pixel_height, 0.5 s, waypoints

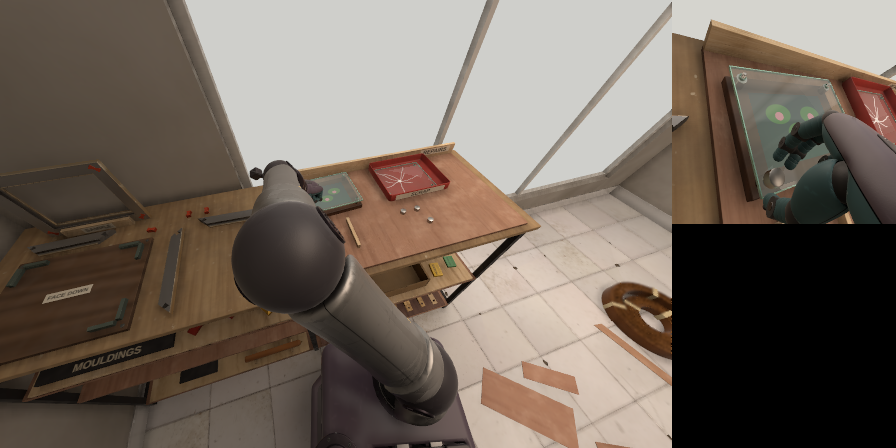R -98 537 519, 0 100 -2, 39 2 92, 32, tips 15 23 124, 24 71 125, 6 70 125, -10 40 62, -21 39 57. Base. Camera 609, 0 77 64, 100 0 0

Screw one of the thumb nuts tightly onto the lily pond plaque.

R305206072501400501499t500500500i500501499m500500500r500500504l501500503 B500500500
